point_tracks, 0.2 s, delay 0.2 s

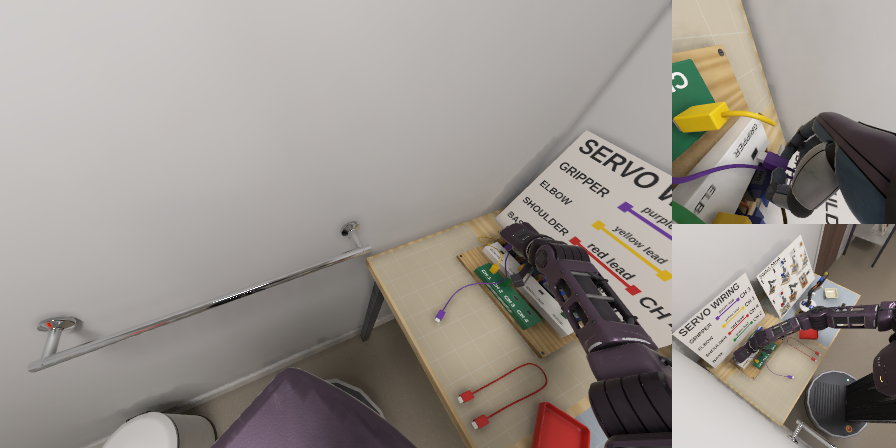R 475 56 667, 52 30 80, -37 -76 53, 4, tips 15 27 91, 15 49 92, 5 37 55, -8 35 48, -18 34 44. Base. Camera 1430, 0 -63 -78
0: (513.7, 231.8, 0.572)
1: (514.8, 247.5, 0.661)
2: (508.1, 240.3, 0.674)
3: (0.015, 0.027, 0.091)
4: (0.015, 0.049, 0.092)
5: (0.005, 0.037, 0.055)
6: (-0.008, 0.035, 0.048)
7: (-0.018, 0.034, 0.044)
base: (0.000, 0.000, 0.000)

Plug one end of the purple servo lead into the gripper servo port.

0: (512.2, 233.1, 0.574)
1: (512.9, 247.8, 0.665)
2: (507.4, 241.8, 0.675)
3: (0.016, 0.031, 0.089)
4: (0.016, 0.045, 0.090)
6: (-0.009, 0.035, 0.048)
7: (-0.017, 0.035, 0.044)
